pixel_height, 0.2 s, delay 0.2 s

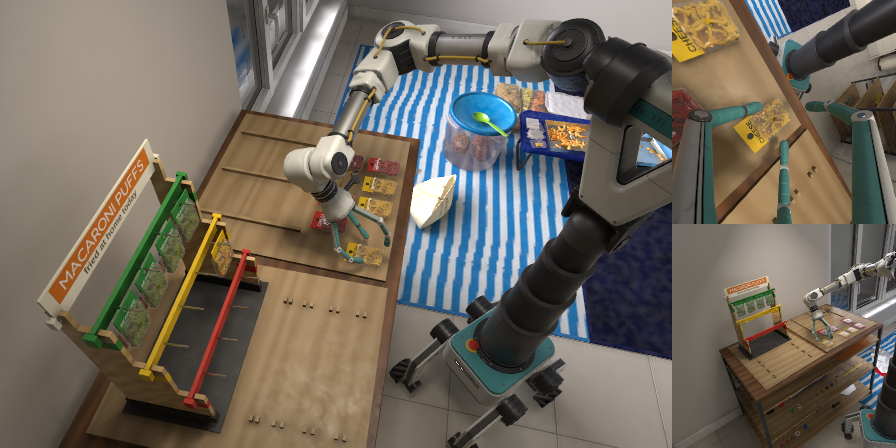R 124 955 683, 56 82 -13, 21 -29 -93, 75, tips 0 -44 200, 38 22 200, -38 22 200. Base. Camera 1020, 3 79 62, 100 -4 0

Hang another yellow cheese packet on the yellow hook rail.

R369251038500500500489t500507500i495497500m504497500 B500500500
